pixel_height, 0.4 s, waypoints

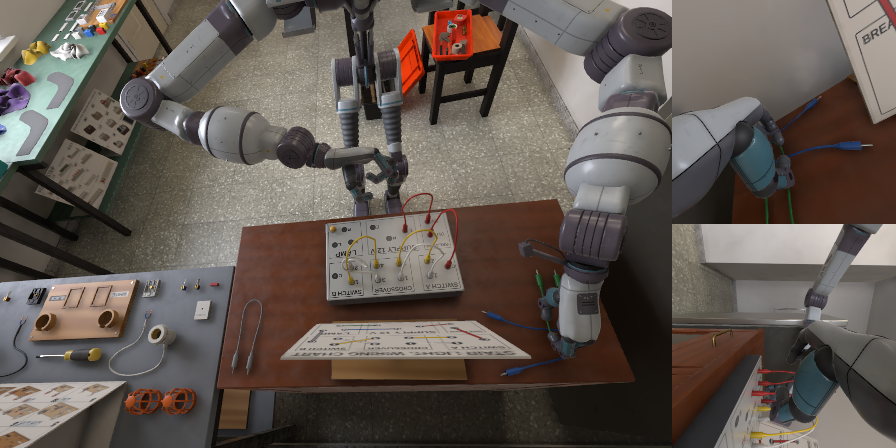R 15 671 466, 51 48 -71, 86 -25 44, 28, tips 24 25 133, 24 92 135, 9 54 93. L 354 774 137, 0 100 0, -4 0 100, 10, tips 24 -37 134, 26 -80 136, 9 -54 92. Base. Camera 799, -14 86 49, 99 16 0

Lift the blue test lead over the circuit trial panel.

R382191127500500500501t501500500i500500500m500500500 L548327017500500499499t500499500i500501500m500500500 B500500500
